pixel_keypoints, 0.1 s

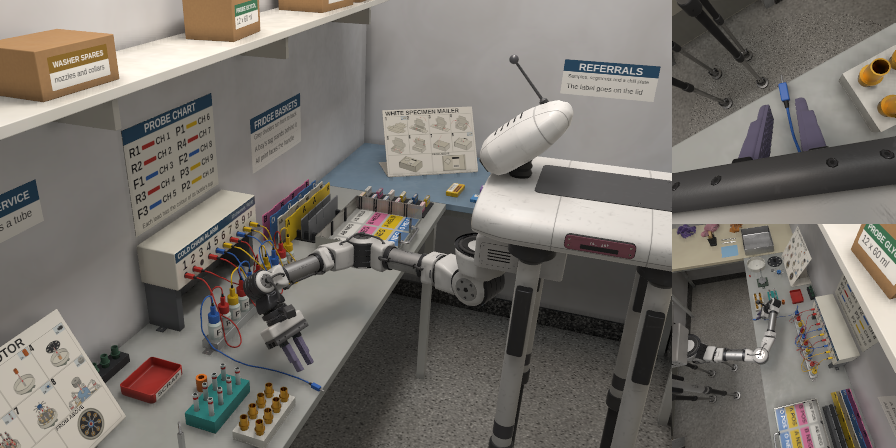R -81 347 1662, 49 87 -3, -64 34 -69, 26. Base. Camera 1934, 0 -90 -43

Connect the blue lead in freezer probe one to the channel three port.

R443648503473704503461717503 B500500500
